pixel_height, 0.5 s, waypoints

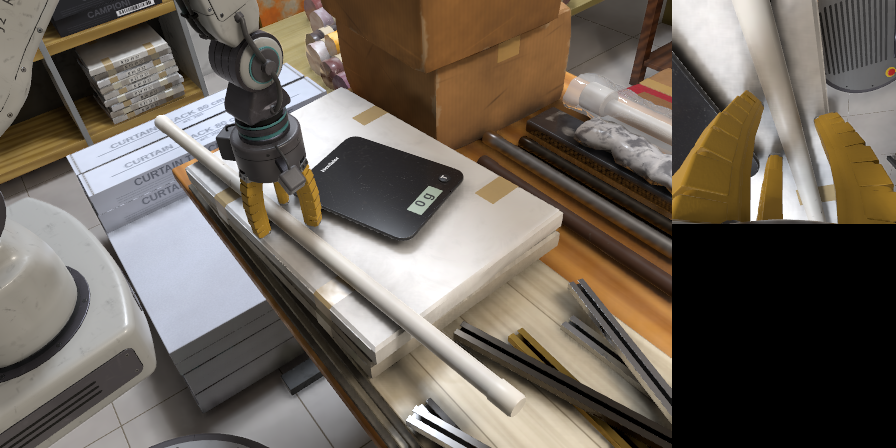R -140 552 612, 0 100 0, -77 0 -64, 57. Camera 664, -9 68 73, 99 13 0

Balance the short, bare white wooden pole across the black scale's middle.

R286217110500500500462
